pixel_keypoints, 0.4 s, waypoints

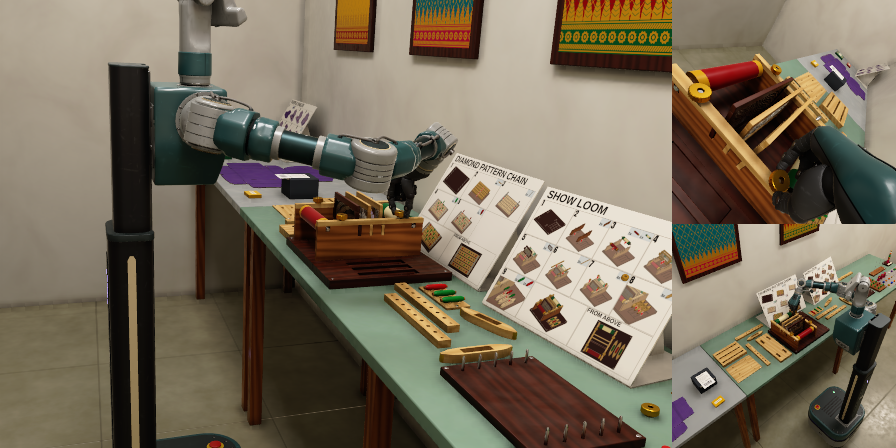R 166 -33 1788, -5 97 24, -57 -23 79, 10, tips 9 29 125, 19 64 125, 7 45 70, -10 41 63, -22 40 56. Base. Camera 1348, 5 -97 -25

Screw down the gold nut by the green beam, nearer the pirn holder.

R566411500567482498558478502t505495500i495505500m500500500r500500500l500500500 B500500500
